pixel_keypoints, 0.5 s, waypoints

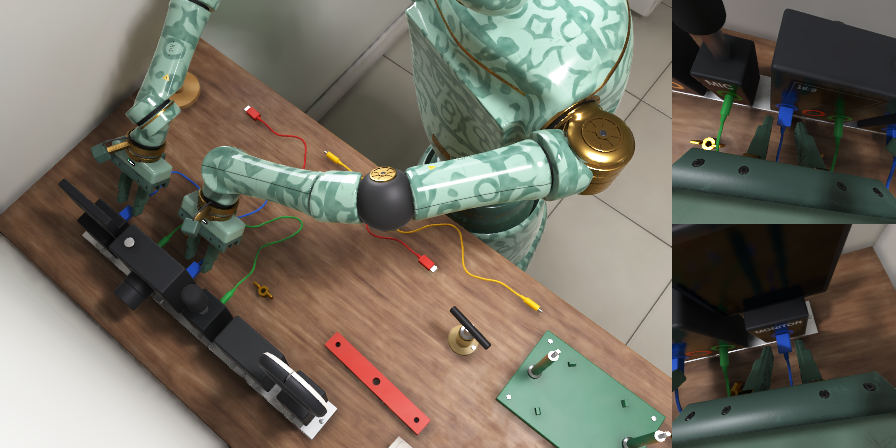R -388 -40 1323, -36 73 58, -75 -60 28, 31. L -249 64 1277, -34 73 59, -76 -59 29, 31. Base. Camera 1268, -4 -39 -92

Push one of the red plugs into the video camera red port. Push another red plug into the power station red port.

R359327470337402480332368485 L445433462429520455457526462 B500500500
